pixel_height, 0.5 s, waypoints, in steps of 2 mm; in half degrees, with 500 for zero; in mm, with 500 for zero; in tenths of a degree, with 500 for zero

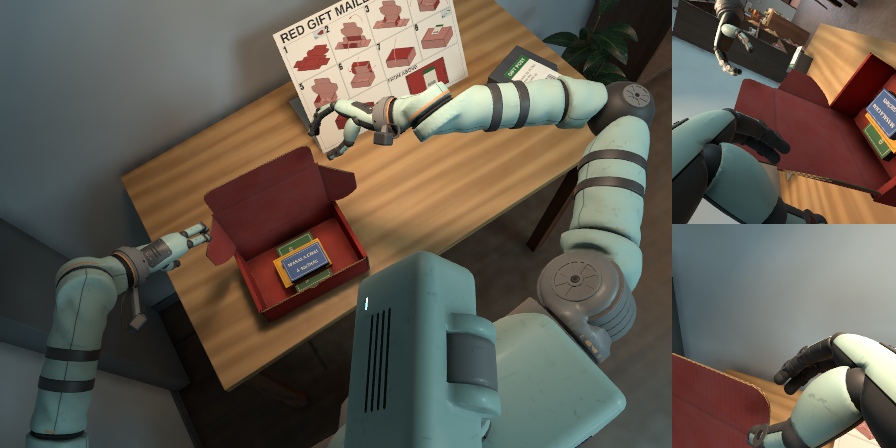R -107 716 491, -67 69 -28, -55 -20 81, 40, tips 13 13 105, 18 66 106, 4 66 105. L -352 784 330, 0 93 37, -78 24 -58, 59, tips 13 -3 105, 18 -75 105, 3 -75 105. Base. Camera 1811, -11 90 42, 99 12 0

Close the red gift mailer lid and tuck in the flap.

R309141544497513498494t500503500i500497500m500497500 L189249514t500500500i500500499m500500500 B500500500
